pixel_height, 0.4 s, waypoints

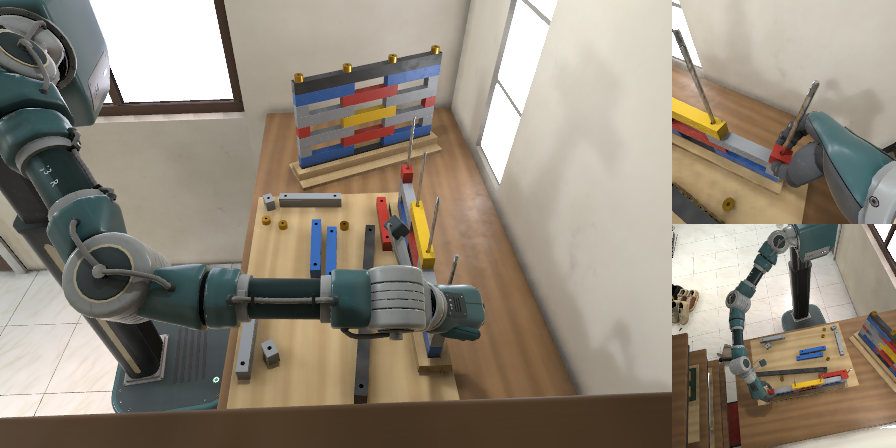R 161 587 399, -1 92 40, 100 -1 7, 20, tips 15 28 124, 24 63 125, 6 63 126, -10 43 56, -22 42 51. Base. Camera 743, -1 70 72, 100 2 0

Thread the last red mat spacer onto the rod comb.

R442311155500500500513t500493500i500507500m500508500r500500502l500499501 B499500500
